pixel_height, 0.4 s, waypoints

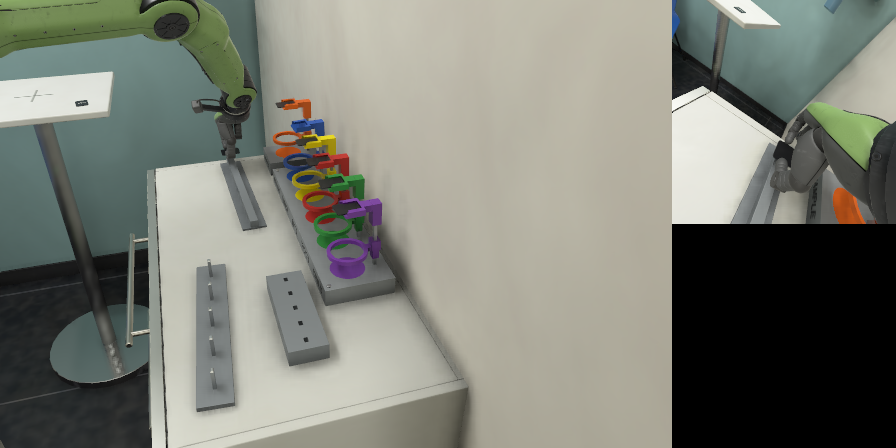R -250 562 1171, -2 100 0, -32 0 95, 16, tips 18 25 107, 18 67 108, 7 45 63, -11 43 55. Base. Camera 602, 0 54 84, 100 0 0

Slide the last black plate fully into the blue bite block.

R225130097500500500485t500504498i501494498m500500500r500500500 B500500500
